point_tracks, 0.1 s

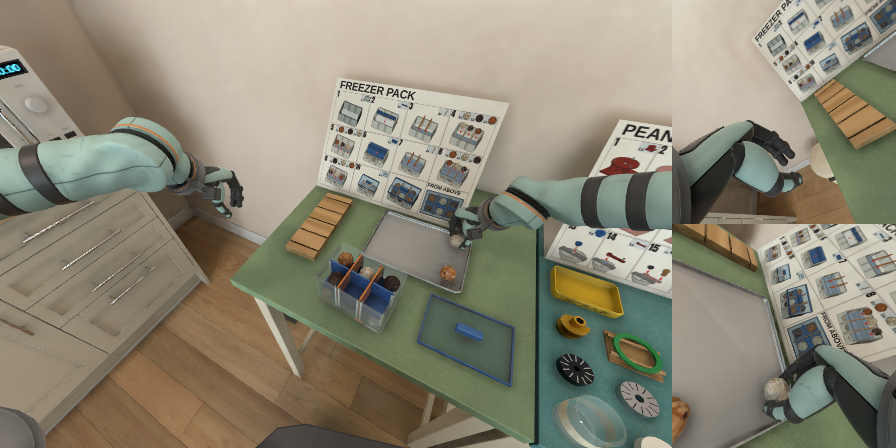R 287 36 610, 4 75 67, -20 -65 74, 17, tips 12 19 105, 13 60 105, 5 36 62. L -209 -33 517, 3 69 73, -19 72 -67, 18, tips 12 -24 105, 20 -54 105, 6 -55 105. Base. Camera 499, -3 -69 -72
0: (472.6, 197.2, 0.531)
1: (461.0, 243.9, 0.597)
2: (452.5, 233.2, 0.624)
3: (0.012, 0.019, 0.105)
4: (0.013, 0.060, 0.105)
5: (0.005, 0.036, 0.062)
10: (207.4, 153.6, 0.430)
11: (226.3, 212.9, 0.505)
12: (235.0, 200.2, 0.530)
13: (0.012, -0.024, 0.105)
14: (0.020, -0.054, 0.105)
15: (0.006, -0.055, 0.105)
base: (0.000, 0.000, 0.000)

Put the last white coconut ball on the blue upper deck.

0: (472.5, 197.2, 0.531)
1: (459.1, 241.6, 0.603)
2: (454.2, 235.4, 0.619)
3: (0.013, 0.023, 0.104)
4: (0.014, 0.055, 0.104)
5: (0.005, 0.036, 0.060)
10: (207.6, 153.6, 0.431)
11: (226.4, 212.9, 0.505)
12: (235.2, 200.2, 0.530)
